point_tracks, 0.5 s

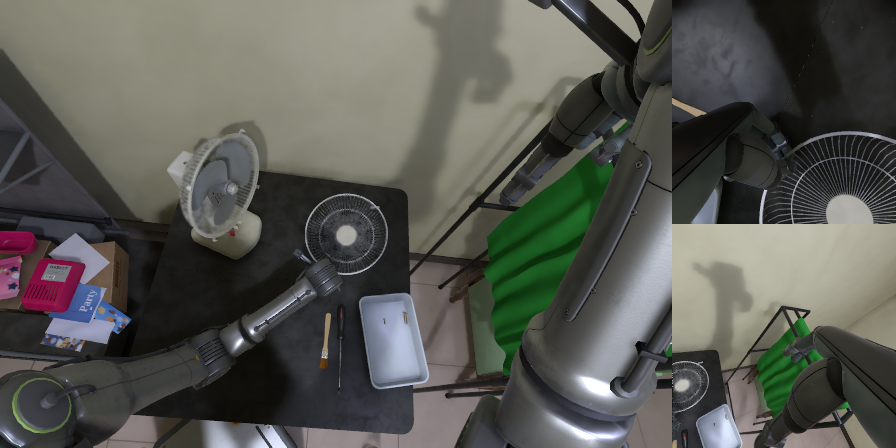R 231 -69 387, -13 45 88, 75 -54 38, 114, tips 18 -13 147, 28 124 148, 8 125 149, -12 47 79, -25 47 71. L -13 145 1124, 37 -31 88, 43 -78 -45, 0, tips 22 -51 146, 27 -68 148, 9 -65 149, -11 -49 69, -25 -48 62. Camera 1097, 12 -45 -88
0: (646.3, 66.8, 0.281)
1: (512.9, 190.7, 0.362)
2: (577.4, 132.0, 0.413)
3: (0.018, -0.013, 0.147)
4: (0.028, 0.124, 0.148)
5: (0.008, 0.125, 0.149)
6: (-0.012, 0.047, 0.079)
7: (-0.025, 0.047, 0.071)
10: (314.7, 286.7, 1.019)
11: (332.1, 266.8, 1.120)
12: (329.4, 271.4, 1.129)
13: (0.022, -0.051, 0.146)
14: (0.027, -0.068, 0.148)
15: (0.009, -0.065, 0.149)
16: (-0.011, -0.049, 0.069)
17: (-0.025, -0.048, 0.062)

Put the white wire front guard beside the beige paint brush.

0: (613.4, 107.2, 0.350)
1: (511.6, 193.0, 0.442)
2: (546.1, 139.8, 0.480)
3: (0.018, 0.004, 0.148)
4: (0.028, 0.105, 0.150)
5: (0.007, 0.107, 0.149)
6: (-0.012, 0.047, 0.078)
10: (315.5, 283.7, 0.971)
11: (334.0, 264.8, 1.073)
12: (331.6, 269.9, 1.081)
13: (0.021, -0.085, 0.127)
14: (0.025, -0.052, 0.141)
15: (0.005, -0.046, 0.137)
16: (-0.012, -0.050, 0.067)
17: (-0.025, -0.049, 0.061)
